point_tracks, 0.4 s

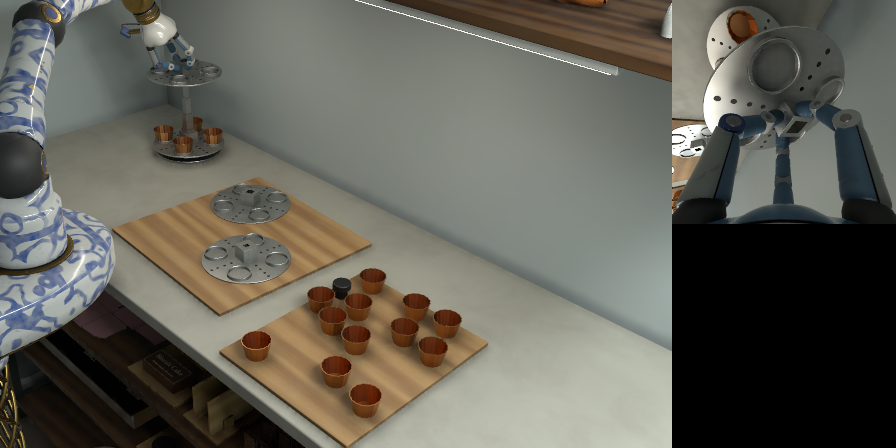R -387 -391 1996, 32 61 73, 66 -69 29, 21, tips 0 -9 143, 22 11 145, -21 10 145. Base. Camera 917, 4 -86 -50
0: (154.6, 26.0, 1.908)
1: (171.8, 69.6, 1.989)
2: (183.9, 58.9, 2.002)
3: (0.000, -0.009, 0.143)
4: (0.022, 0.011, 0.145)
5: (-0.021, 0.010, 0.145)
base: (0.000, 0.000, 0.000)

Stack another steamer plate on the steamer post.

0: (154.8, 30.3, 1.913)
1: (174.3, 71.6, 1.996)
2: (181.9, 64.8, 2.004)
3: (0.000, 0.004, 0.136)
4: (-0.016, 0.000, 0.120)
5: (0.016, 0.001, 0.121)
